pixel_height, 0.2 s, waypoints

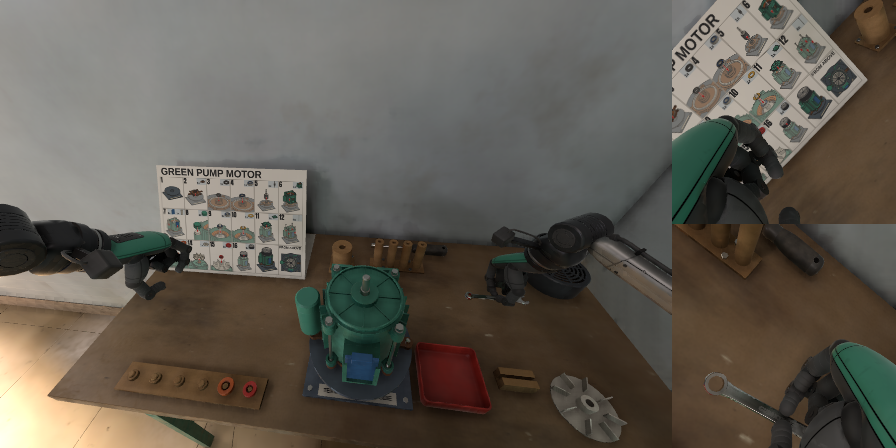R 346 476 312, -11 92 -38, 5 39 92, 0, tips 18 35 106, 19 54 107, 7 45 62, -11 41 101, -22 42 51. L -310 370 288, 0 100 0, -32 0 -95, 15, tips 17 -26 106, 18 -68 108, 6 -44 74, -10 -40 66, -21 -39 59. Base. Camera 566, -1 63 77, 100 1 0

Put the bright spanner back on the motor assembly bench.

R493299087501508498500t500505498i501496499m500500500r500500500l500500500 L171280195500500500501t500500501i500500500m500500500r500500500l500500500 B500500500
